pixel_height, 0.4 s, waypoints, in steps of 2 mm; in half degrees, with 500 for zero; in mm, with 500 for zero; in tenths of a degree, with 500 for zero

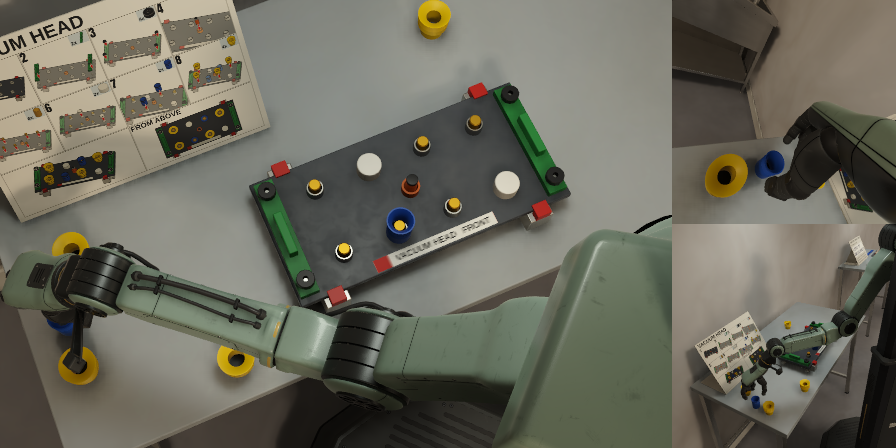R -394 1327 329, 0 100 0, -95 0 32, 43, tips 20 13 149, 19 98 150, 8 52 89, -13 49 80. Base. Camera 2245, 1 94 33, 100 -1 0

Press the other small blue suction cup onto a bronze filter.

R059313448500500500493t500505500i500495500m500500500r500500499 B500500500
